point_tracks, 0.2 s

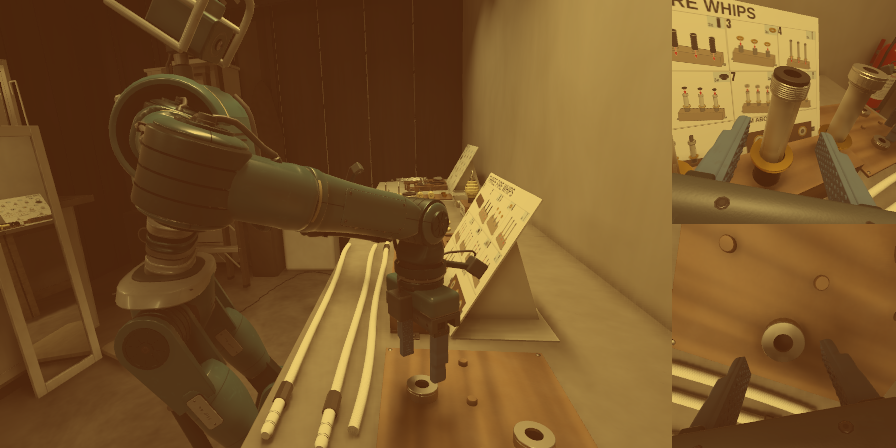R 125 198 569, 7 97 23, 41 19 -89, 64. L 131 -21 932, 73 32 -60, -67 21 -71, 60. Base. Camera 388, -7 -97 -23
0: (419.2, 281.5, 0.541)
1: (404.1, 344.7, 0.607)
2: (439.1, 373.7, 0.531)
10: (351.6, 200.3, 1.004)
11: (379.7, 217.8, 0.904)
12: (399.0, 211.2, 0.961)
base: (0.000, 0.000, 0.000)

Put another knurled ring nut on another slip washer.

0: (419.5, 286.0, 0.543)
1: (404.4, 348.4, 0.609)
2: (439.3, 377.8, 0.534)
10: (353.2, 200.8, 1.001)
11: (381.6, 218.4, 0.901)
12: (400.8, 211.8, 0.958)
